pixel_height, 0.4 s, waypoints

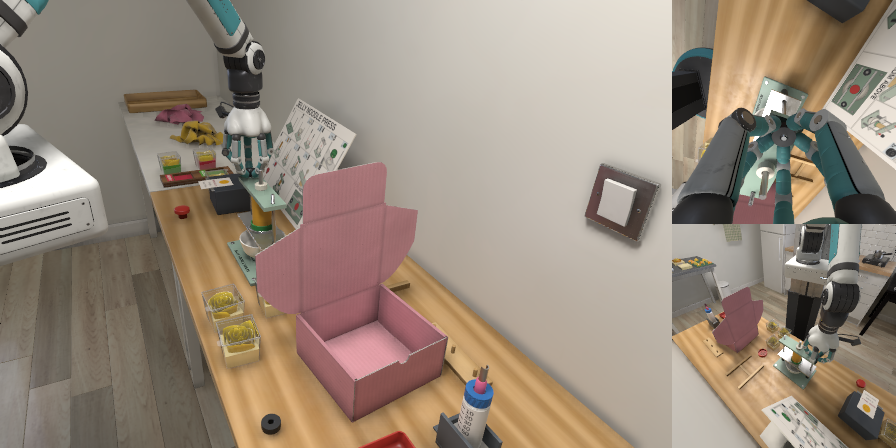R -191 402 1046, -1 100 0, 99 1 -10, 24, tips 0 -20 145, 19 -7 146, 11 16 146, -13 16 146, -19 -6 146. Base. Camera 606, 1 46 89, 100 -3 0

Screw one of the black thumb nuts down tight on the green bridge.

R249168205500598500485t500507497i490505495m493491495r507492495l511502495 B500500500
